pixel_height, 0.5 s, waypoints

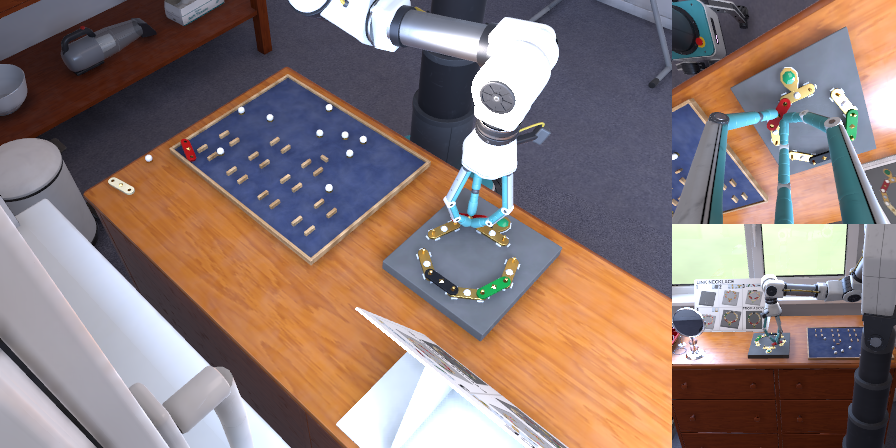R 203 782 639, -2 100 4, -17 4 -98, 5, tips 0 -18 198, 3 3 199, -5 3 199. Base. Camera 837, -2 78 63, 100 3 0

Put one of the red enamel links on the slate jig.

R469223042501498501502t500510497i486491493m514492494 B500500500
